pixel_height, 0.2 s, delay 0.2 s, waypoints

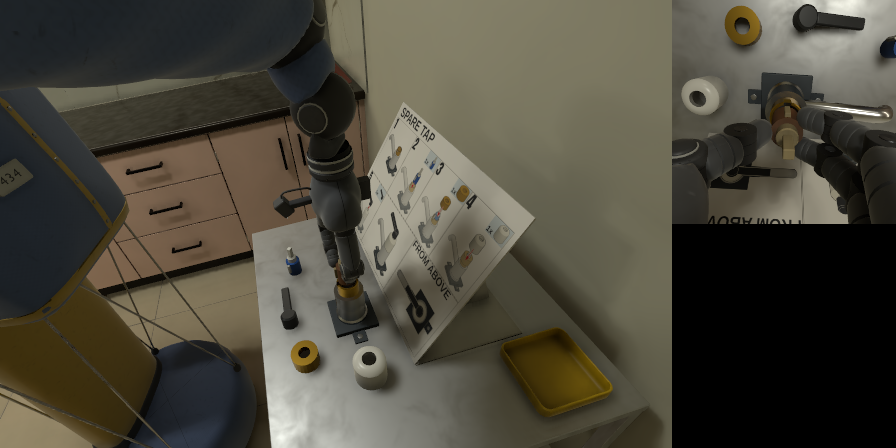R -37 419 407, -1 100 0, -24 0 97, 18, tips 0 -21 176, 15 20 178, -15 18 178. Base. Camera 561, -8 63 77, 99 12 0

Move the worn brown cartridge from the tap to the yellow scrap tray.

R390302164500500500485t500510497i500493497m500492497 B500500500
